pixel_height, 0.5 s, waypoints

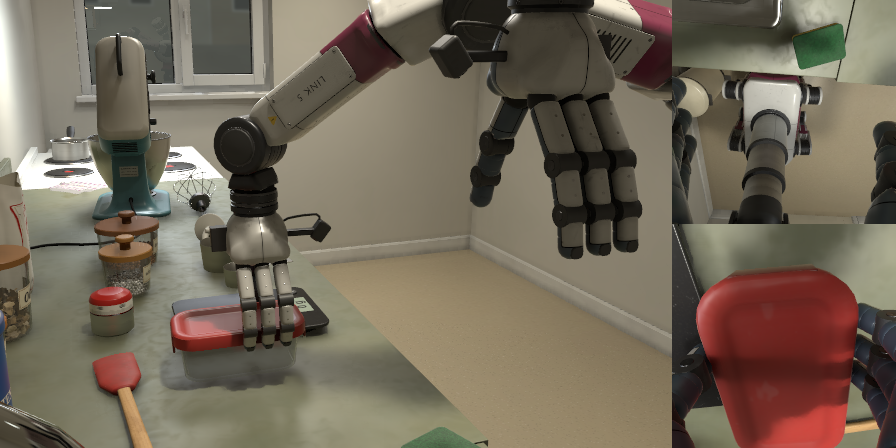R -99 347 813, 2 100 0, 28 -1 -96, 92, tips 0 -57 145, 23 52 146, 0 52 146, -23 52 147. L 155 121 504, 0 100 0, -33 0 94, 126, tips 0 76 145, 23 -74 147, 0 -74 147, -23 -74 147. Camera 415, 0 26 97, 100 0 0

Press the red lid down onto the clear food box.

R259322062500500500507t500496500i500504500m500504500r500504500 L532207294
